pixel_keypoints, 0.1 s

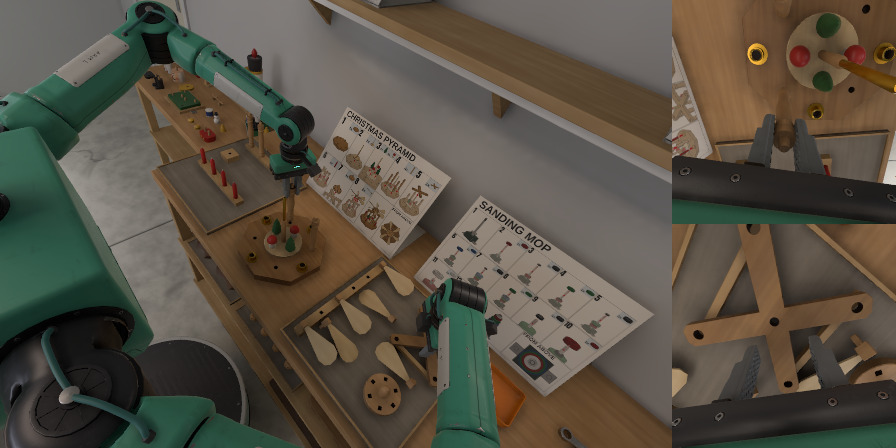R 212 281 757, -14 65 75, -6 75 -66, 52. L -124 -92 874, -15 65 75, -89 25 -39, 20. Base. Camera 773, 14 -65 -74

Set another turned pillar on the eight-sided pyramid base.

R605640500584650500588694500 L457399506451452510459450501 B500500500
